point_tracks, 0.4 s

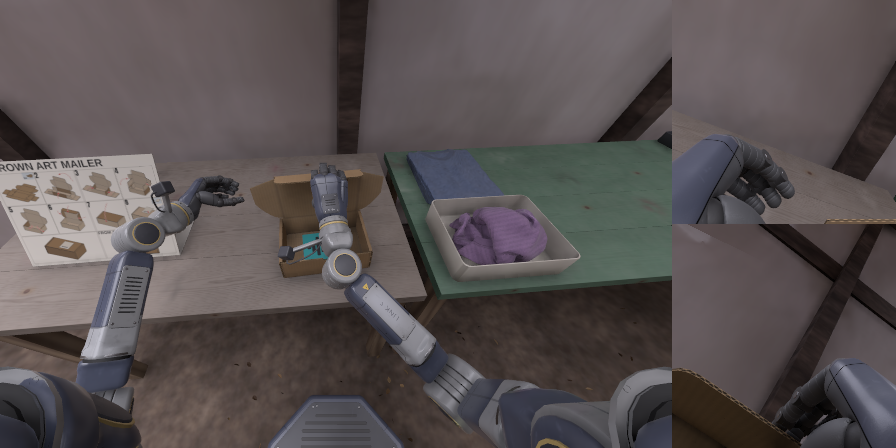R -44 -108 583, -16 -48 86, -5 -87 -49, 7, tips 15 33 124, 20 56 126, 3 55 124, -13 55 122, -27 55 109. L -265 -83 639, 76 -6 65, 46 76 -47, 36, tips 15 -22 124, 21 -72 125, 4 -72 125, -12 -73 121, -28 -75 109. Base. Head 0 48. Camera 624, 0 -67 -75
0: (322.5, 197.4, 0.480)
1: (317.4, 183.5, 0.590)
2: (316.4, 172.7, 0.577)
3: (0.015, 0.033, 0.124)
4: (0.020, 0.056, 0.126)
5: (0.003, 0.055, 0.124)
6: (-0.013, 0.055, 0.122)
7: (-0.027, 0.055, 0.109)
10: (181.9, 190.4, 0.561)
11: (237.8, 199.0, 0.626)
12: (232.2, 184.5, 0.652)
13: (0.015, -0.022, 0.124)
14: (0.021, -0.072, 0.125)
15: (0.004, -0.072, 0.125)
16: (-0.012, -0.073, 0.121)
17: (-0.028, -0.075, 0.109)
base: (0.000, 0.000, 0.000)
head: (0.000, 0.839)

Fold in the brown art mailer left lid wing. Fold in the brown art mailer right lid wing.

0: (328.6, 203.5, 0.456)
1: (321.5, 193.8, 0.573)
2: (319.8, 170.6, 0.546)
3: (0.015, 0.020, 0.124)
4: (0.020, 0.073, 0.125)
5: (0.004, 0.073, 0.126)
6: (-0.013, 0.072, 0.121)
7: (-0.027, 0.073, 0.109)
13: (0.015, -0.021, 0.125)
head: (-0.002, 0.838)
